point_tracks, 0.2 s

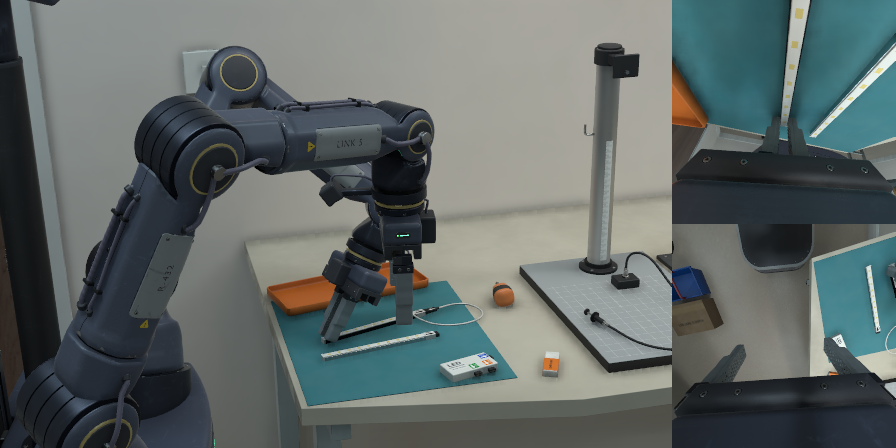R 85 93 1466, 3 93 36, -2 -36 93, 110. L -10 173 1803, -41 91 9, 48 30 -82, 11. Camera 830, -4 -93 -36
0: (398.5, 208.2, 1.423)
1: (403.5, 315.8, 1.405)
2: (396.3, 274.1, 1.527)
10: (359.7, 263.1, 1.792)
11: (333.3, 334.0, 1.791)
12: (324.3, 326.7, 1.816)

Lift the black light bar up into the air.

0: (399.5, 206.6, 1.425)
1: (402.9, 313.5, 1.409)
2: (397.5, 272.5, 1.528)
10: (359.6, 257.2, 1.789)
11: (331.6, 327.0, 1.792)
12: (325.7, 322.3, 1.808)
